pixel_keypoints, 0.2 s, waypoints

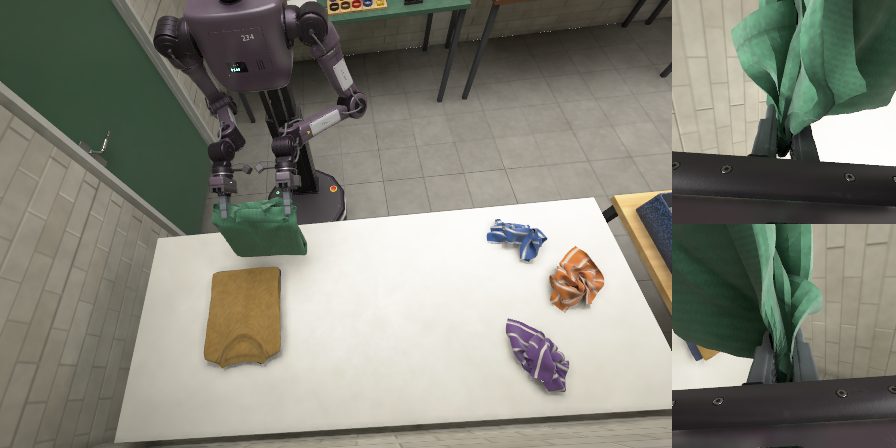R -363 -29 1044, 6 100 2, -7 3 -100, 13. L -154 -42 1030, 6 100 2, 7 -3 100, 10. Base. Camera 2014, -9 -45 -89

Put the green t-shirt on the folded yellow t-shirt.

R387431500392485495389485505 L450424501452479495451479505 B505452499
